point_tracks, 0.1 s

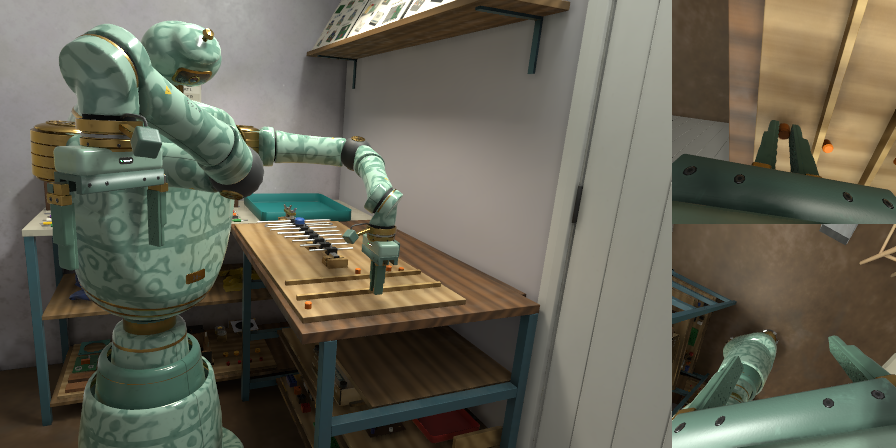R -268 27 560, -6 97 23, -46 17 -87, 110. L 96 151 1088, -6 97 23, -29 -24 93, 15. Base. Camera 440, 6 -97 -23
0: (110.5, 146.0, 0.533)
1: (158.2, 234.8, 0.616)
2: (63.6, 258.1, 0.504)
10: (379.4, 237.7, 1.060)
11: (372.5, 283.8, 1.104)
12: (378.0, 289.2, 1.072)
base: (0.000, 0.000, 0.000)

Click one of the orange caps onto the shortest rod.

0: (110.5, 145.8, 0.533)
1: (158.1, 234.6, 0.617)
2: (63.6, 257.8, 0.504)
10: (375.1, 223.6, 1.079)
11: (369.6, 270.5, 1.115)
12: (372.7, 273.3, 1.097)
